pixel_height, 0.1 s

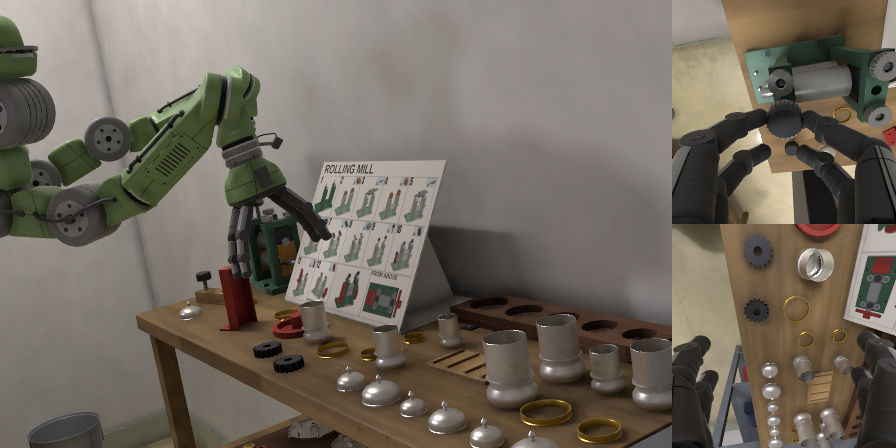R -131 246 1329, 20 98 -5, 84 -14 52, 126, tips 18 -74 147, 18 74 147, -18 74 147, -18 -74 147. L -241 229 1932, -10 99 -3, 35 0 -94, 28, tips 18 22 147, 18 -22 147, -18 -20 147, -18 20 146. Base. Camera 430, -3 16 99, 98 17 0

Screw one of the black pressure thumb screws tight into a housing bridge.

R280250183i500500500m500500500r500500500 L248199200500501500502t500501500i500499500m500505500r500495500
